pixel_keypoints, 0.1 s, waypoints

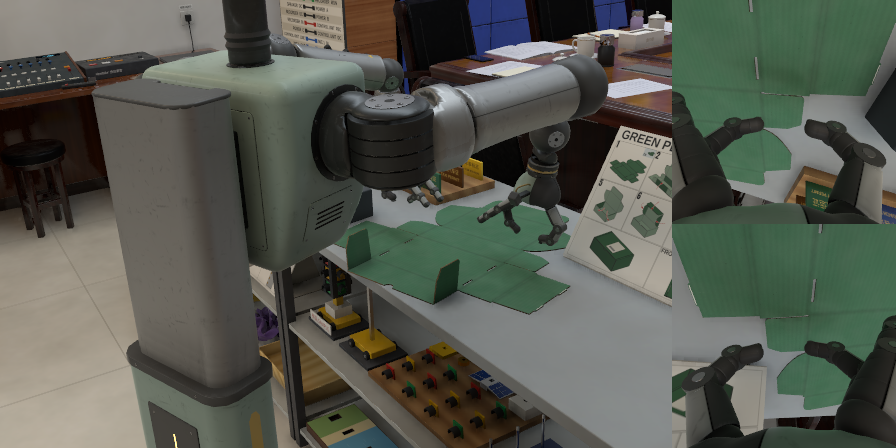R 400 28 1597, -5 88 47, -74 -35 57, 43, tips 0 -31 129, 23 103 129, 0 29 130, -23 103 129. L 158 -53 1831, 17 95 26, -63 -10 77, 42, tips 0 31 129, 23 -103 129, 0 -29 130, -23 -103 129. Base. Camera 738, -7 -92 -38

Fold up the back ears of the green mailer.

R708457517711541517688526516t500500500i500499500m500499500r500499500 L565407517564476516581479521t500500500i500501500m500500501r500501500 B500500500
